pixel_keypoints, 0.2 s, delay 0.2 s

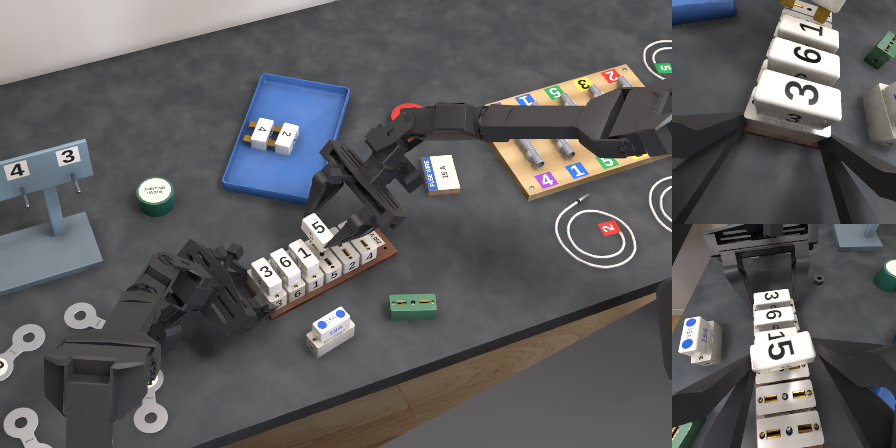R -20 8 1572, -63 70 34, -59 -71 38, 49. L -112 98 1579, 55 16 82, 56 66 -51, 65. Camera 1309, 3 -63 -78

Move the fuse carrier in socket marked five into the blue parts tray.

R535391508490491525460450500 L365587500435631501406574499
